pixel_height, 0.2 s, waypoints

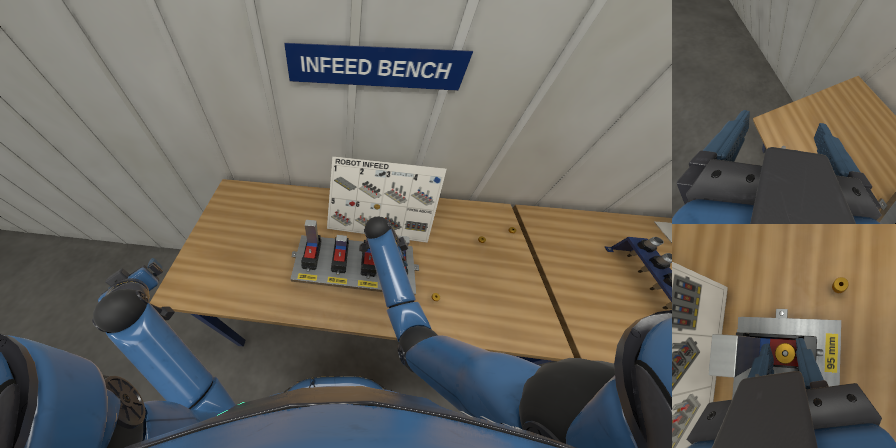R 232 767 430, 50 87 5, 10 0 -100, 35. L -517 586 274, -56 60 57, 68 -5 73, 94. Base. Camera 851, 0 80 61, 100 0 0

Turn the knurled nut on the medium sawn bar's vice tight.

R400258083500477500500 L134276265 B500500500
